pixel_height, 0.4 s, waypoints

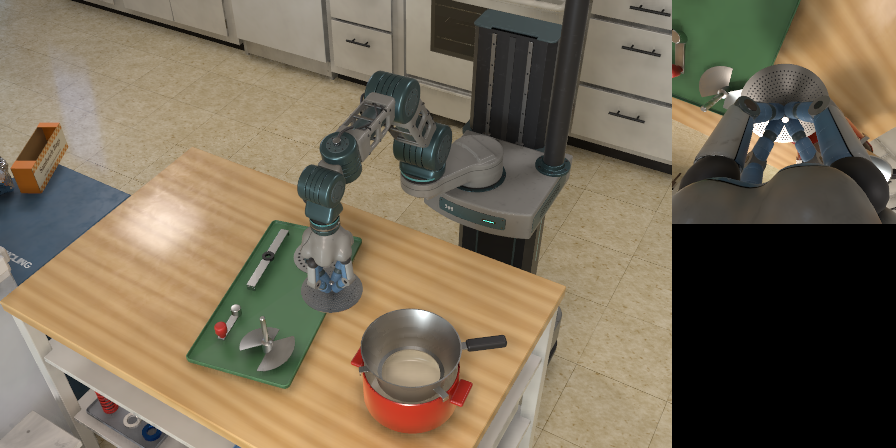R -88 1186 1139, 0 100 0, 78 0 -63, 6, tips 0 -11 156, 13 0 157, 0 14 157, -12 0 157. Base. Camera 1359, -4 67 74, 100 6 0

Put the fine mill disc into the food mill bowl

R375304209500500500494t500510495i479500488m500480488r518500489 B500500500
